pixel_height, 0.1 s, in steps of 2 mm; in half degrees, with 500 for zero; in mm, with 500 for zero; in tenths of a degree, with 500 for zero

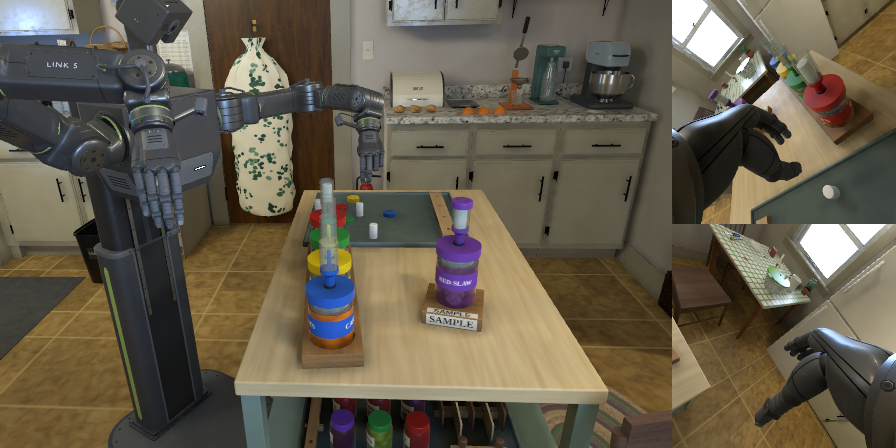R -248 262 687, 0 100 0, 32 0 -95, 81, tips 13 -10 103, 18 89 104, 3 90 105, -11 90 102, -24 88 86. L 66 394 1226, 0 100 0, -2 0 100, 34, tips 12 -16 105, 20 -63 106, 5 -62 105, -8 -34 56, -18 -33 50. Base. Camera 1447, -1 39 92, 100 2 0

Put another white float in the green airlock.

R174206593500500500500 L371194496501500499501t500500500i500500500m500500500l501500500 B500500500
